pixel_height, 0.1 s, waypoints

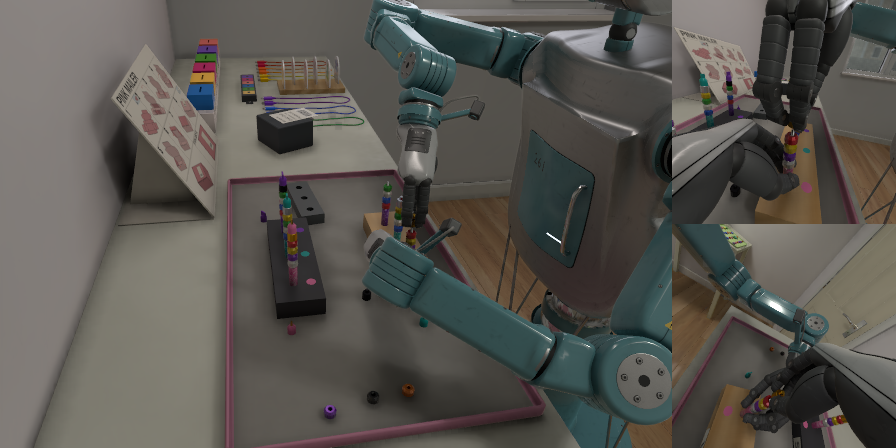R 132 396 649, 0 100 0, -25 0 -97, 5, tips 15 37 124, 24 56 125, 6 58 125. L 134 483 648, 56 67 48, 65 1 -76, 8, tips 15 -35 124, 24 -57 125, 6 -60 125. Base. Camera 547, 1 54 84, 100 -3 0

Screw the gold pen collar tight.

R413213154500501500495t500513496i498493498m500492496 L409261065499500500492t500496499i500501500m500502499 B501500500
